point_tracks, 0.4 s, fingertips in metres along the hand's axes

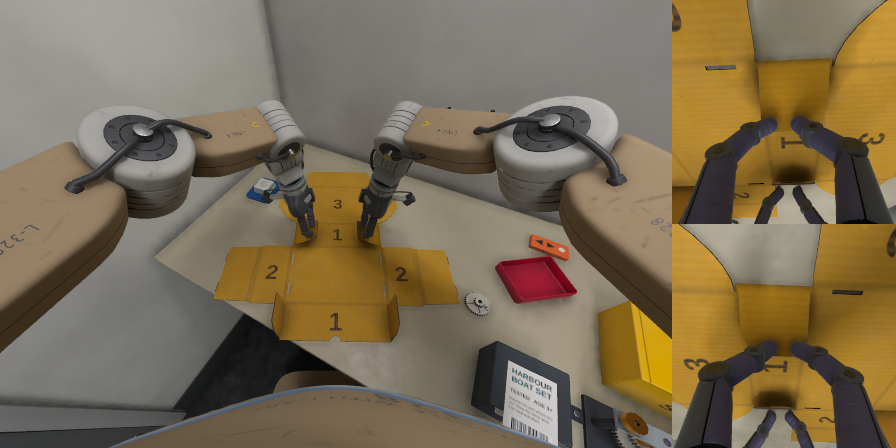R 74 12 658, -17 61 78, -2 78 -62, 13, tips 0 -15 146, 0 14 147. L -66 10 659, 17 61 77, 2 -78 62, 12, tips 0 15 147, 0 -14 147. Base. Head 0 52. Camera 575, 0 -62 -79
0: (376.5, 196.1, 0.565)
1: (362.6, 222.6, 0.668)
2: (363.2, 232.4, 0.648)
3 thumb: (0.000, -0.015, 0.146)
4 index: (0.000, 0.014, 0.147)
10: (297.1, 195.0, 0.567)
11: (310.6, 221.9, 0.669)
12: (309.6, 231.5, 0.649)
13 thumb: (0.000, 0.015, 0.147)
14 index: (0.000, -0.014, 0.147)
base: (0.000, 0.000, 0.000)
head: (0.001, 0.901)

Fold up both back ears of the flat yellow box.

0: (372.6, 203.9, 0.586)
1: (359.7, 228.3, 0.689)
2: (360.2, 238.0, 0.669)
3 thumb: (0.000, -0.015, 0.147)
10: (301.0, 202.9, 0.588)
11: (313.6, 227.7, 0.691)
12: (312.7, 237.2, 0.671)
